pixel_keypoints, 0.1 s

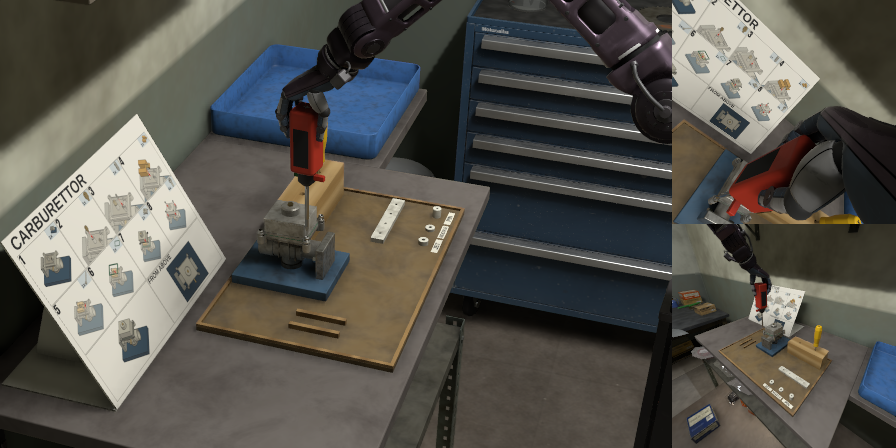R -50 -142 1738, 2 85 52, -93 -18 33, 36, tips 12 14 104, 17 62 105, 3 62 106, -10 62 103, -23 58 92. Base. Camera 2002, 1 -85 -53

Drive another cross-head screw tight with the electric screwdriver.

R466260504479370505456363503t502543481i500474491m501486495r501492498l500500500
